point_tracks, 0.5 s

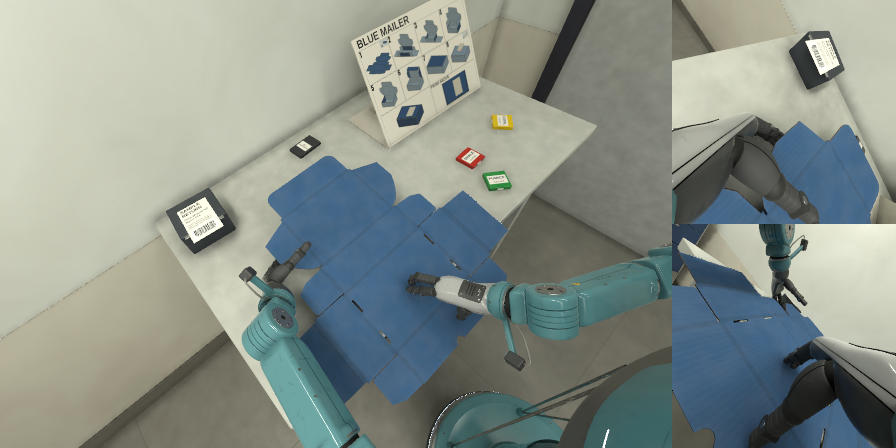R 210 162 678, -12 36 92, -86 -51 9, 96, tips 16 -12 123, 21 105 125, 4 107 125. L -95 67 706, 41 -67 63, 57 -35 -74, 96, tips 15 12 123, 21 -106 124, 4 -106 125. Base. Camera 675, -10 -57 -82
0: (462.7, 290.4, 0.567)
1: (459.5, 315.0, 0.673)
2: (410.7, 285.8, 0.683)
3: (0.016, -0.012, 0.123)
4: (0.021, 0.105, 0.125)
5: (0.004, 0.107, 0.125)
10: (261.3, 298.4, 0.631)
11: (304.9, 245.9, 0.663)
12: (279.7, 260.7, 0.749)
13: (0.015, 0.012, 0.123)
14: (0.021, -0.106, 0.124)
15: (0.004, -0.106, 0.125)
base: (0.000, 0.000, 0.000)

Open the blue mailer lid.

0: (444.8, 273.6, 0.578)
1: (461.4, 310.9, 0.658)
2: (407.9, 285.8, 0.697)
3: (0.015, -0.012, 0.123)
4: (0.021, 0.106, 0.124)
5: (0.004, 0.106, 0.125)
10: (270.0, 284.3, 0.645)
11: (312.8, 234.0, 0.676)
12: (287.3, 249.6, 0.763)
